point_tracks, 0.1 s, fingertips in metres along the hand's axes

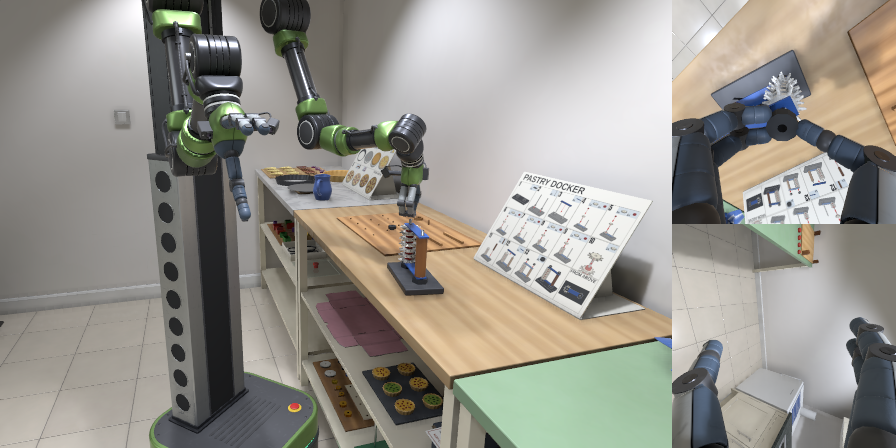R -126 -75 679, 40 65 -65, 21 -75 -62, 126, tips 0 -75 146, 12 74 147, -12 74 147. L 203 -23 1280, -1 96 27, 41 -24 88, 21, tips 0 19 129, 12 -19 131, -12 -18 131. Base. Camera 482, 1 -96 -26
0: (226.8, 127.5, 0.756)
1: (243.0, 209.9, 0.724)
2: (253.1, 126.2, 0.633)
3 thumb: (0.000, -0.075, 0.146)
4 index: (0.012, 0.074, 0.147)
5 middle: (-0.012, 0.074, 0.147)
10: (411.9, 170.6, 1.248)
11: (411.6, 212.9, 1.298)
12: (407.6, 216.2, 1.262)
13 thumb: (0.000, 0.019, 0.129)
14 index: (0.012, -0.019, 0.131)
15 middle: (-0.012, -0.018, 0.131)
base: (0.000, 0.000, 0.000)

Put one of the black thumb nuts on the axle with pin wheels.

0: (226.9, 127.4, 0.756)
1: (243.1, 209.8, 0.724)
2: (253.3, 126.1, 0.633)
10: (411.9, 172.6, 1.249)
11: (410.9, 215.3, 1.293)
12: (408.3, 217.5, 1.270)
13 thumb: (0.000, 0.015, 0.127)
14 index: (0.012, -0.016, 0.129)
15 middle: (-0.012, -0.014, 0.129)
